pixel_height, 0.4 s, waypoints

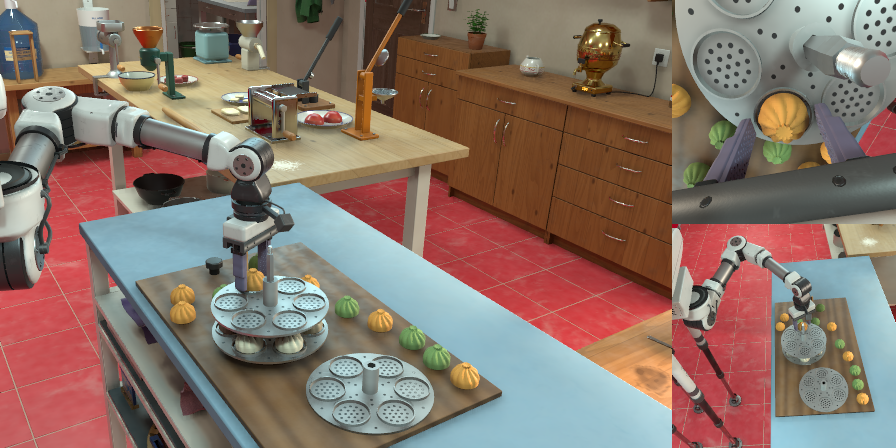R -132 596 1112, 0 100 -2, -48 -1 -87, 60. Base. Camera 706, 1 40 92, 100 -4 0

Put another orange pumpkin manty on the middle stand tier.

R213259119500500500500 B500500500
